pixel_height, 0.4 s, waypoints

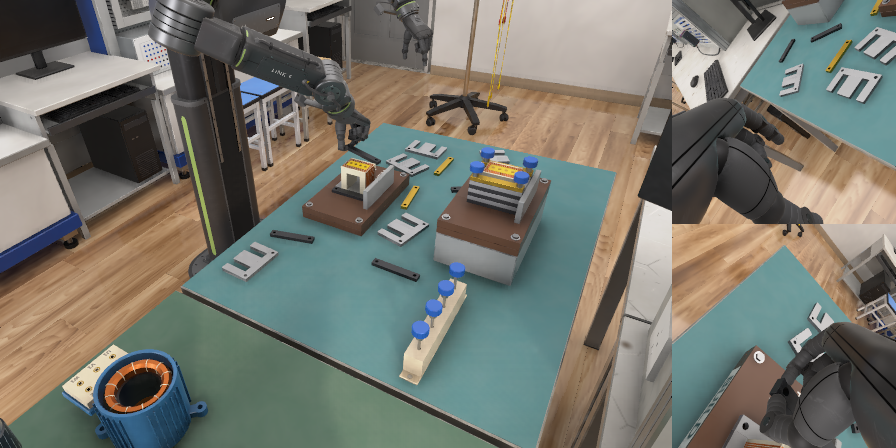R 15 521 1022, 0 99 -12, 55 10 83, 5, tips 16 27 91, 15 51 91, 5 38 53, -8 35 47, -18 35 43. L 214 435 1412, 0 100 0, -60 0 80, 47, tips 12 2 104, 13 -79 106, 5 -36 62, -8 -33 55, -18 -32 50. Base. Camera 617, -2 58 81, 100 3 0

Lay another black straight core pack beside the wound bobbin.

R349165060499496501495t501519489i504482488m500500500r500500500l500500500 L414058182500500500499t500500500m500500500r500500500l500500499 B500500500
